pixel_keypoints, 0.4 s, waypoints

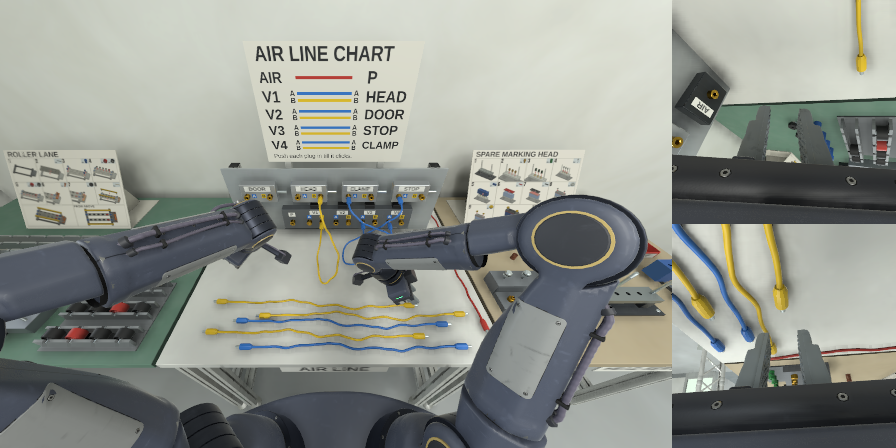R 210 194 616, 60 59 54, -1 -67 74, 25. L -244 72 593, -42 32 85, -46 73 -50, 25. Base. Camera 626, 0 -74 -67

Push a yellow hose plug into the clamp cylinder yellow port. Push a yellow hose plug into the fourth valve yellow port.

R555573500577615500573593500 L388529519371575457379553475
